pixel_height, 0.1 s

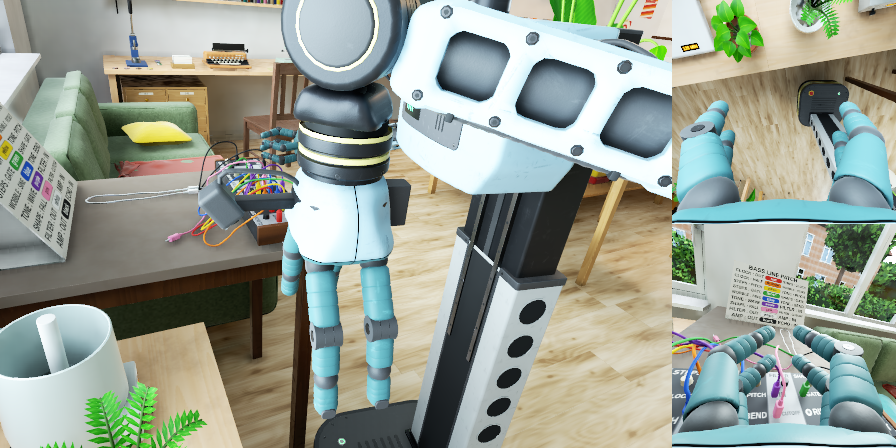R -155 361 1128, -97 -2 -26, -24 -25 94, 18, tips 18 -17 131, 19 17 131, -19 17 131, -19 -17 131. L 12 233 274, 0 100 0, -27 0 96, 112, tips 19 66 131, 19 -66 131, -19 -66 131, -19 66 131. Base. Camera 525, 4 46 89, 100 -8 0

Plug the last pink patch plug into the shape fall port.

R250139190510522494500t500500500i500500500m500500500r500500500 L327327291500500500500
